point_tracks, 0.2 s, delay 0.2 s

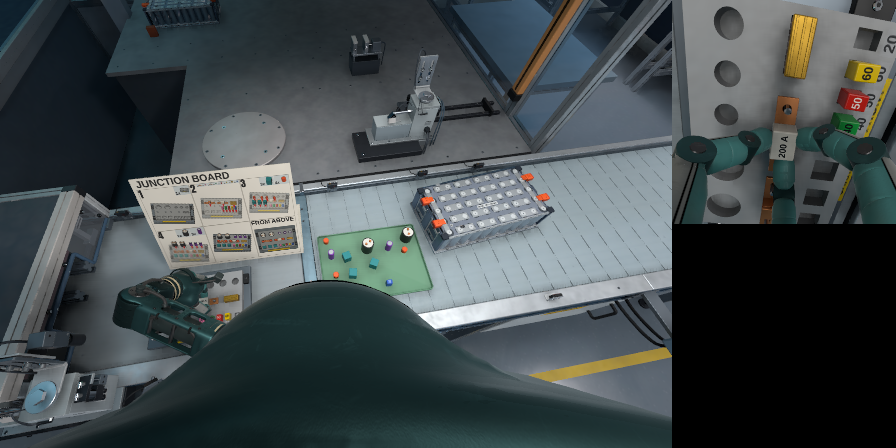R -376 217 782, 0 50 86, -19 85 -49, 18, tips 0 -19 151, 16 9 152, -12 7 150. Base. Camera 844, 0 -50 -87
0: (179.2, 288.1, 0.678)
1: (202.6, 294.5, 0.791)
2: (196.7, 308.0, 0.772)
3: (0.000, -0.019, 0.151)
4: (0.016, 0.009, 0.152)
5: (-0.012, 0.007, 0.150)
base: (0.000, 0.000, 0.000)

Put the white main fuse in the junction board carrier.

0: (179.0, 288.5, 0.678)
1: (202.9, 294.2, 0.792)
2: (196.3, 309.2, 0.771)
3: (0.000, -0.022, 0.152)
4: (0.018, 0.011, 0.152)
5: (-0.014, 0.008, 0.150)
